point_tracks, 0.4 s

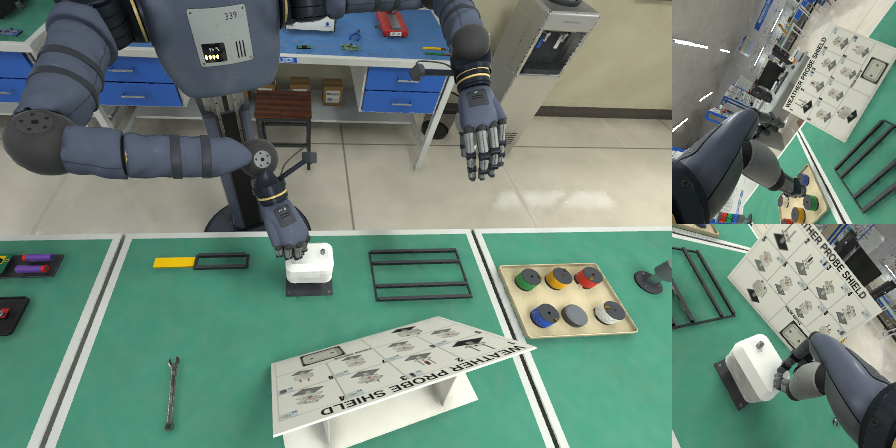R -90 58 708, -8 59 80, 55 69 -46, 0, tips 15 37 125, 16 57 127, 6 45 70, -10 42 62, -21 40 56. L 269 -125 636, 20 81 55, 13 -57 81, 92, tips 15 6 124, 21 -101 125, 4 -100 126, -12 -101 122, -27 -97 106. Camera 763, 8 -59 -80
0: (293.3, 216.5, 0.612)
1: (292.6, 245.9, 0.712)
2: (297.1, 252.4, 0.703)
3: (0.015, 0.037, 0.125)
4: (0.016, 0.057, 0.127)
5: (0.006, 0.045, 0.070)
6: (-0.010, 0.042, 0.062)
7: (-0.021, 0.040, 0.056)
10: (470.5, 99.7, 0.571)
11: (463.2, 150.1, 0.681)
12: (475.2, 173.3, 0.591)
13: (0.015, 0.006, 0.124)
14: (0.021, -0.101, 0.125)
15: (0.004, -0.100, 0.126)
16: (-0.012, -0.101, 0.122)
17: (-0.027, -0.097, 0.106)

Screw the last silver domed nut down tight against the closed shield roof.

0: (293.3, 216.4, 0.612)
1: (291.9, 244.7, 0.714)
2: (297.7, 253.4, 0.702)
3: (0.015, 0.031, 0.125)
4: (0.016, 0.060, 0.126)
5: (0.006, 0.045, 0.069)
6: (-0.010, 0.041, 0.062)
7: (-0.022, 0.040, 0.056)
10: (470.5, 99.6, 0.571)
11: (463.2, 150.1, 0.681)
12: (475.1, 173.2, 0.591)
16: (-0.012, -0.100, 0.121)
17: (-0.028, -0.100, 0.105)
